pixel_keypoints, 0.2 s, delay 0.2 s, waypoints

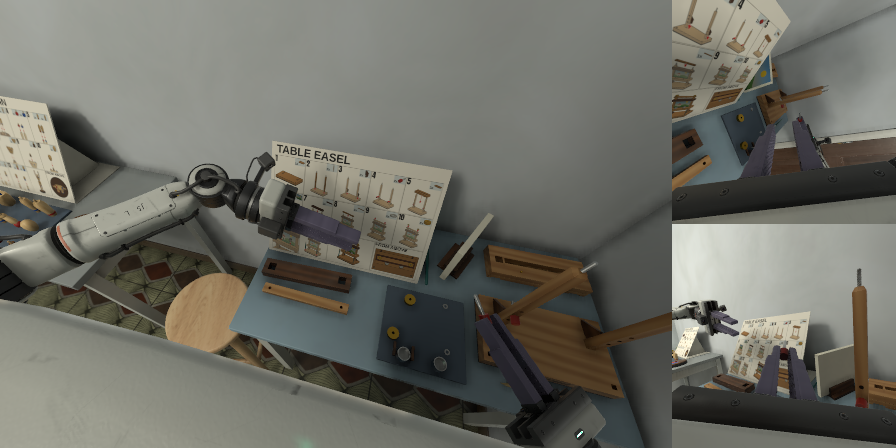R 256 168 425, -36 -79 49, 89 -14 43, 14. L 25 29 472, 92 36 14, 28 -38 -88, 30. Base. Head 14 53. Camera 1353, 0 -61 -80

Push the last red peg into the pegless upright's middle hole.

R765827464704690504712687484 L451487500 B500500500 E499500
